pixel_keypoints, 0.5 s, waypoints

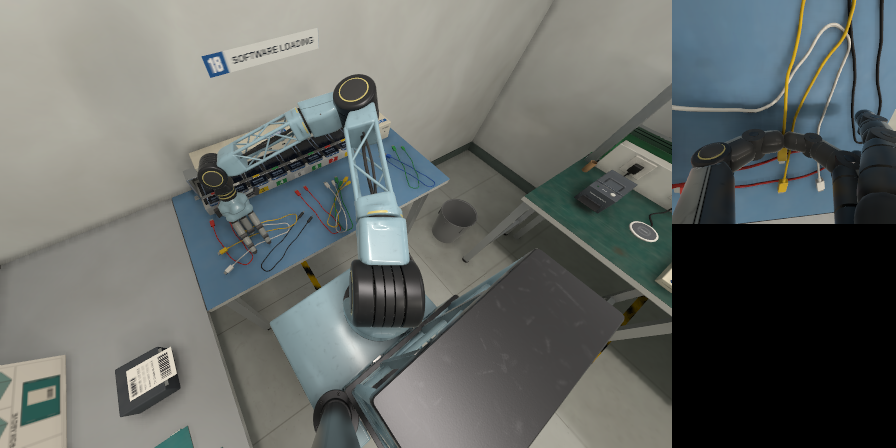R -337 20 933, 11 65 75, 62 55 -56, 0, tips 0 -11 159, 30 100 174, 0 8 161, -30 107 171. Base. Camera 1631, 0 -53 -85

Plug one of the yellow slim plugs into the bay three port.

R398469480411500482413504481t500507496i500495502m500488493r500496502 B500500500
